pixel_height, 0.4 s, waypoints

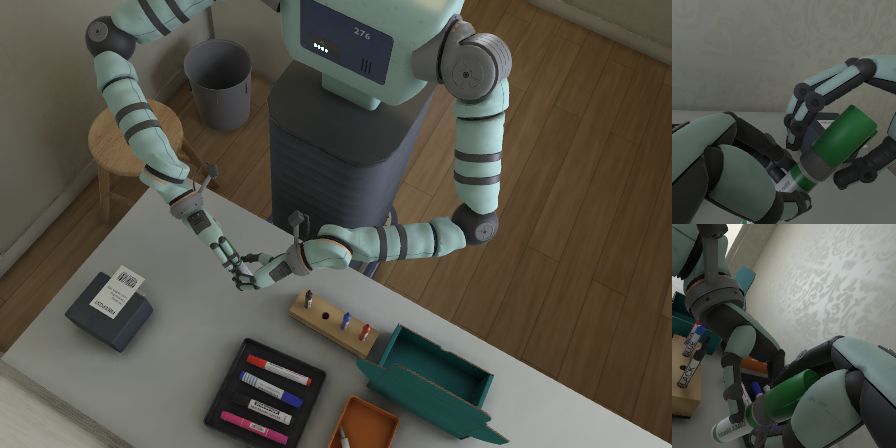R -117 1012 439, 43 86 -26, 38 -44 -82, 36, tips 13 15 104, 18 63 105, 4 63 105. L -100 1038 429, -74 54 41, 48 0 88, 16, tips 12 -24 104, 17 -52 106, 2 -54 105. Base. Camera 1181, 8 89 45, 100 -9 0

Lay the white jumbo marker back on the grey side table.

R230254170482464510501t500499500i501500500m500500500 L239264144500500500485t503482495i499516494m500503499 B500500500
